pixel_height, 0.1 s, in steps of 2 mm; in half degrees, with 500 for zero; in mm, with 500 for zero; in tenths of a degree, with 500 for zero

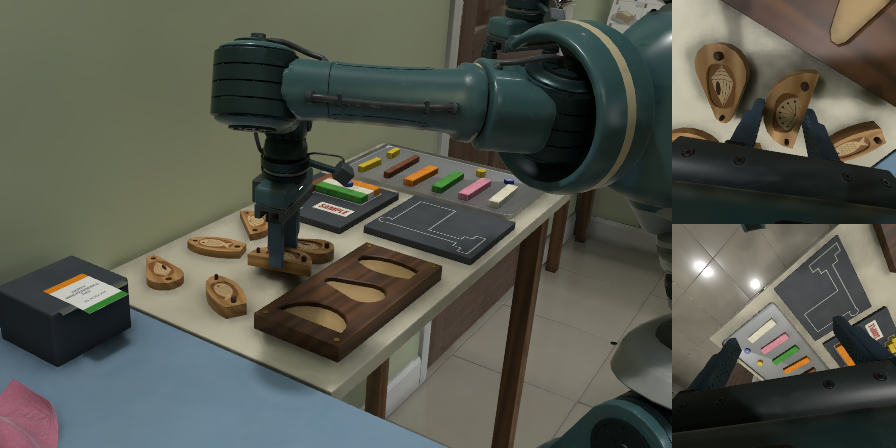R 303 323 1278, 0 100 0, -86 0 -51, 110. L -59 526 1078, -1 100 1, -33 1 -95, 45. Base. Camera 1384, 1 41 91, 100 -4 0

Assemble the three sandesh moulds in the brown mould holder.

R515092530 L288246439500506500489 B500500500
